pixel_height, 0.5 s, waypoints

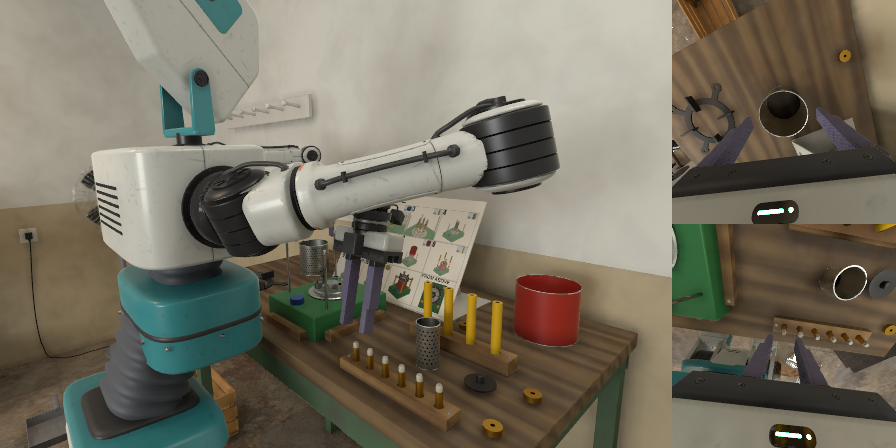R 27 303 661, -16 98 -13, 64 0 -77, 40. L -82 272 1268, 0 100 0, 91 0 42, 118. Base. Camera 398, -1 18 98, 100 3 0

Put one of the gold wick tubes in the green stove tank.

R356326084500500499483 L313234126 B500500500
